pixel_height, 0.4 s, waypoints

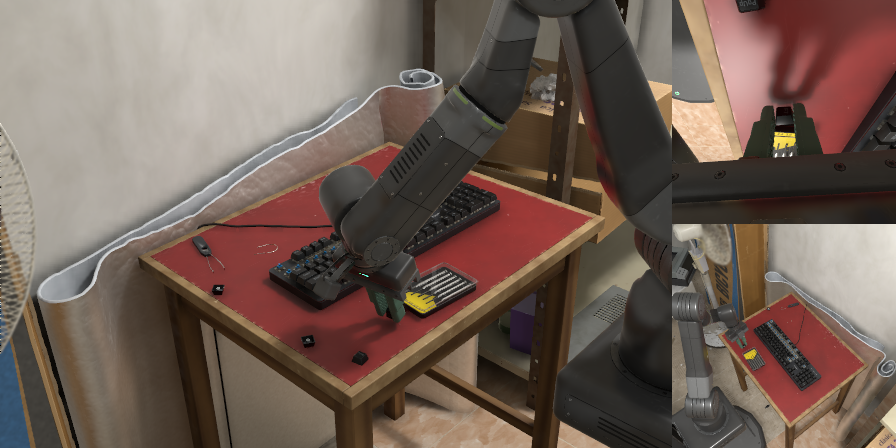R 46 684 949, 21 94 26, -79 0 62, 18. Base. Camera 710, -2 49 87, 100 5 0

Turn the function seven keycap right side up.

R392305028448500540498 B500500500
